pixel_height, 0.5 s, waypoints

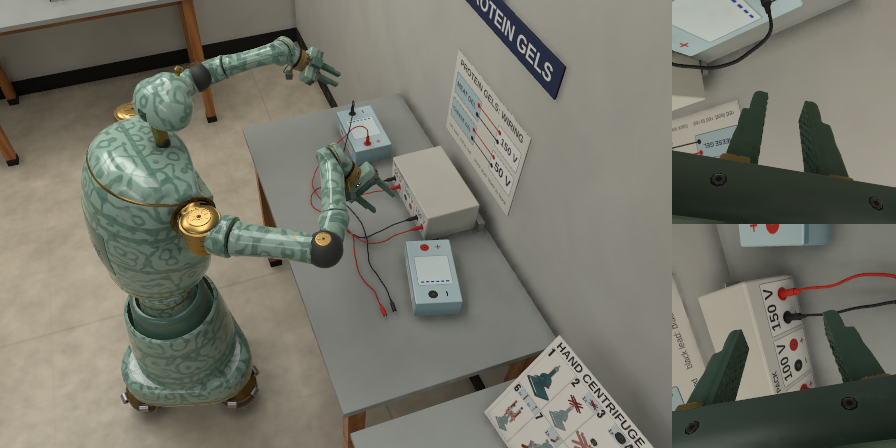R 116 1318 1204, 68 73 -6, -72 65 -24, 62. L -16 1275 1723, 82 57 6, 21 -39 90, 27. Base. Camera 1495, -1 76 65, 100 1 0

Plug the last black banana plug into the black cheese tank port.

R388263107439492531500 L334078220500500500500 B500500500
